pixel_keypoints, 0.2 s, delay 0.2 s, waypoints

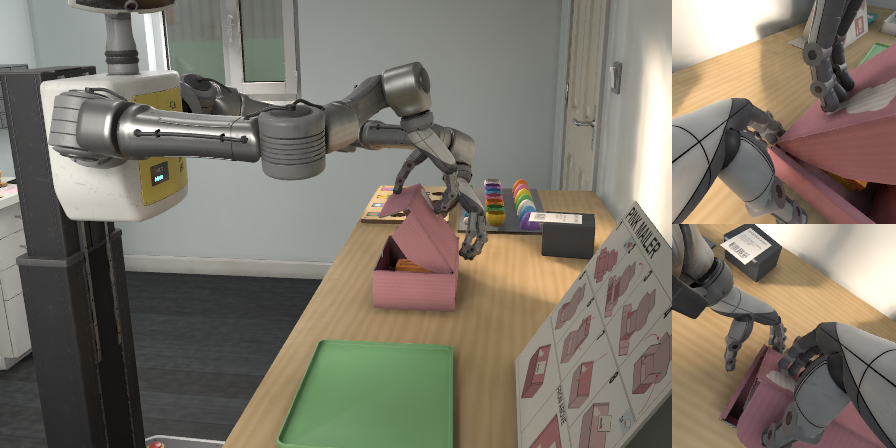R 174 -55 1389, -32 85 43, 92 39 -9, 73, tips 11 2 134, 25 91 136, 6 91 136, -11 90 131. L 234 38 1453, -48 88 -4, -68 -35 65, 90, tips 10 2 134, 24 -104 136, 6 -104 135, -11 -105 131. Base. Camera 1347, -3 -96 -28

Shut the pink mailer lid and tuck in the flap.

R576395515557478512596479507t501511501i500499500m500500499r500498500 L634452501589513499627538502t500500500i500500500m500500500r500500500 B500501500
